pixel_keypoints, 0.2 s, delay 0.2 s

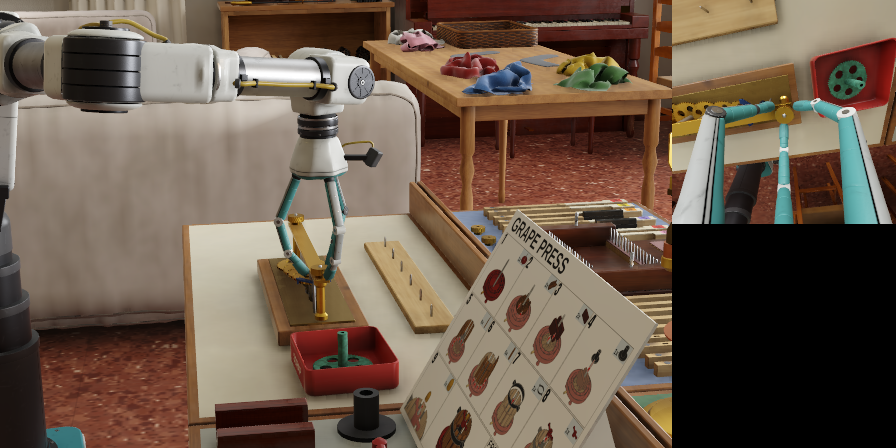R -23 67 1690, 1 97 26, -53 22 -82, 33, tips 0 -23 199, 20 11 200, -20 12 200. Camera 616, -2 -97 -26

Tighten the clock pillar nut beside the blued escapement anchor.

R482449499476558499491571500t500501500i499500500m501500500
